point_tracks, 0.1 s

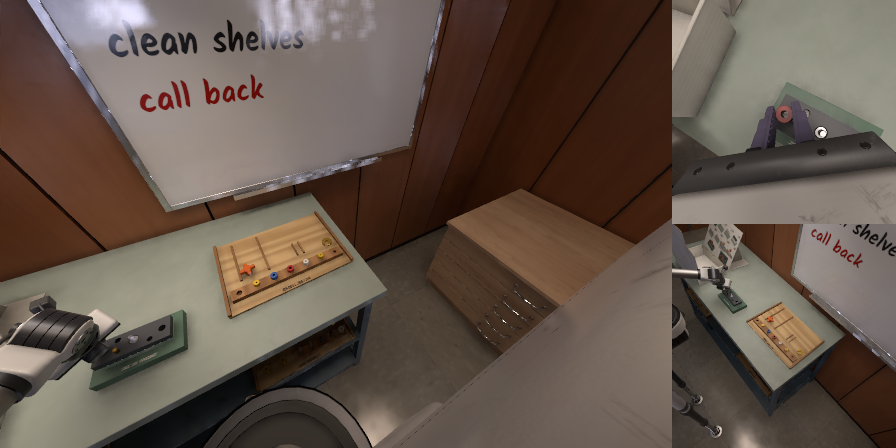R -544 272 498, -53 46 71, 38 -62 69, 22. Base. Camera 634, 0 -74 -68
0: (73.9, 340.5, 0.412)
1: (79.2, 355.0, 0.483)
2: (100.3, 336.3, 0.512)
base: (0.000, 0.000, 0.000)

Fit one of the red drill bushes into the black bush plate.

0: (76.5, 341.0, 0.417)
1: (87.0, 350.3, 0.496)
2: (97.0, 341.4, 0.509)
